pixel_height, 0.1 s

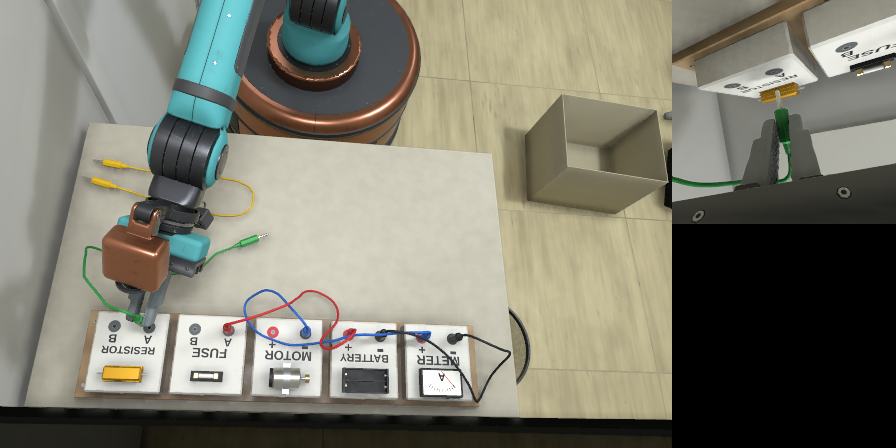R -175 693 133, -25 48 -84, 96 0 -29, 11. Camera 789, 11 92 36, 99 -12 0

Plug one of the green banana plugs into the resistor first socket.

R142314091501500500489
